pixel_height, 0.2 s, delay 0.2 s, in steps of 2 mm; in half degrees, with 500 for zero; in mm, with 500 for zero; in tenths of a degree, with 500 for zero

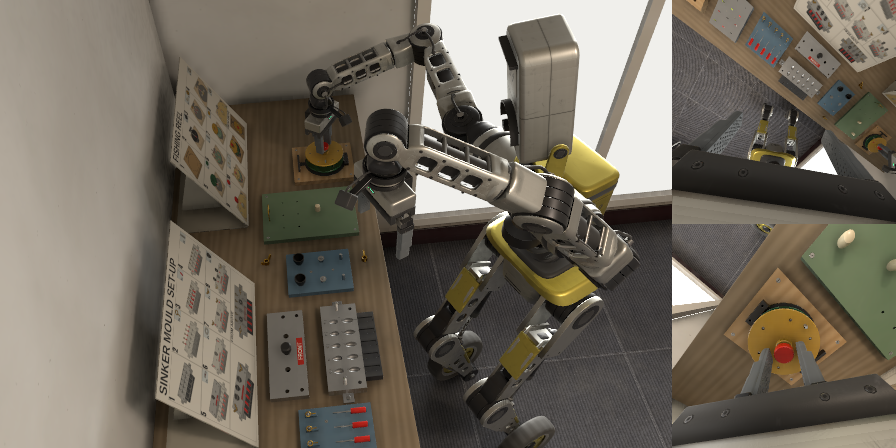R -74 1265 1388, 0 100 0, -46 0 -89, 34. L 52 863 735, 0 100 0, -50 0 86, 110. Base. Camera 2166, -2 76 65, 100 3 0

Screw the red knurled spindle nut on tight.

R323144450500392500500 L382227651 B500500500
